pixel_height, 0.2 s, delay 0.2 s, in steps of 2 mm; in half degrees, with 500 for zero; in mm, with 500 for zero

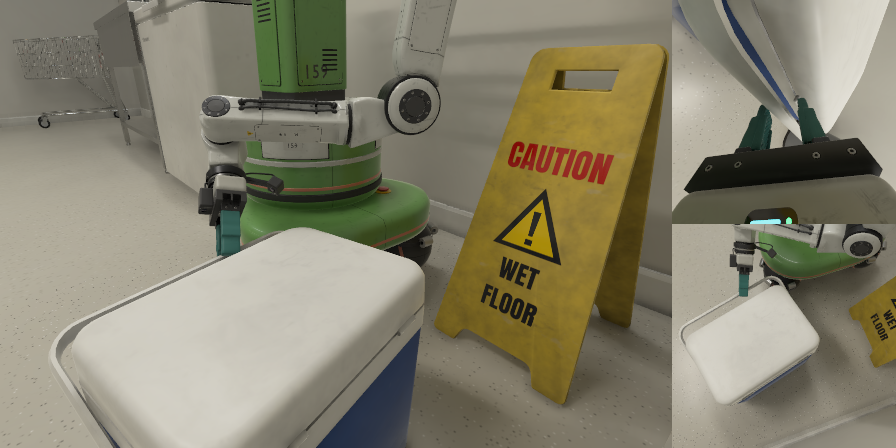R -179 280 535, 14 65 -75, 41 -73 -56, 38. Camera 591, -1 40 92, 100 2 0

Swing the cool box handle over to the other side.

R225296116490506491499
